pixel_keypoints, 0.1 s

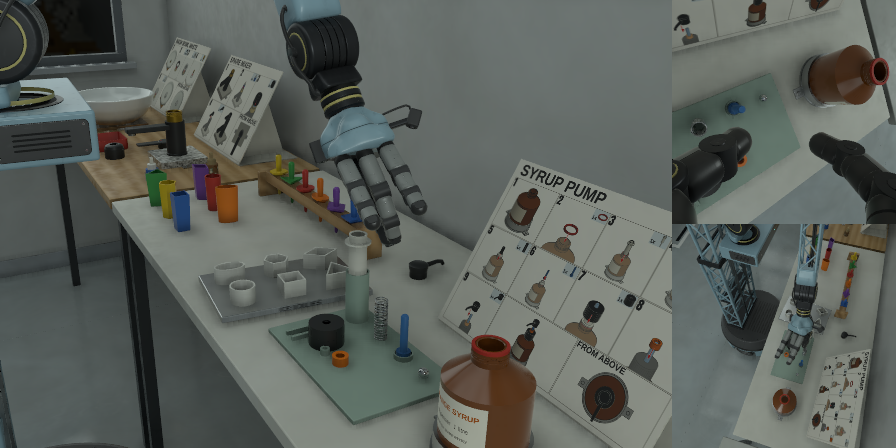R 74 7 987, 34 94 -7, 2 -8 -100, 50, tips 0 -40 176, 30 122 160, 0 32 178, -30 124 157. Camera 576, 0 -93 -36

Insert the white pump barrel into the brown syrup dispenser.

R510384526543499517540495526t500502500i500503497m500500499r500500499
